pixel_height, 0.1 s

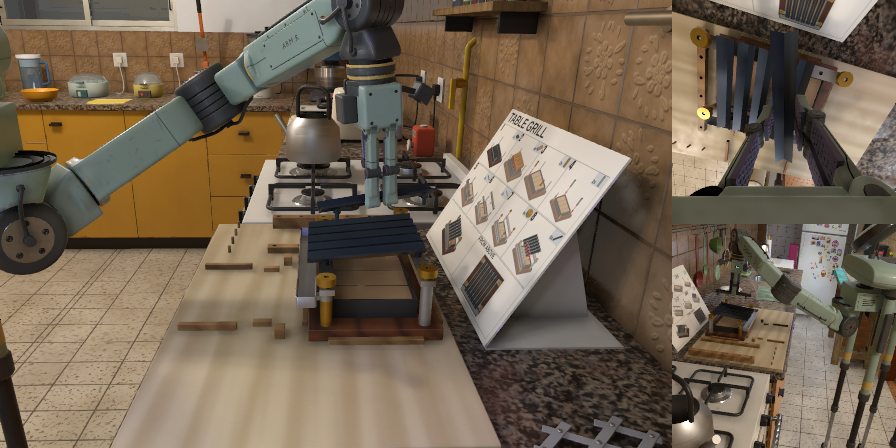R 59 214 740, 8 100 3, 28 1 -96, 25. Base. Camera 401, 0 34 94, 100 -1 0

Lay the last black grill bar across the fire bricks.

R370213164499522500489 B500500500
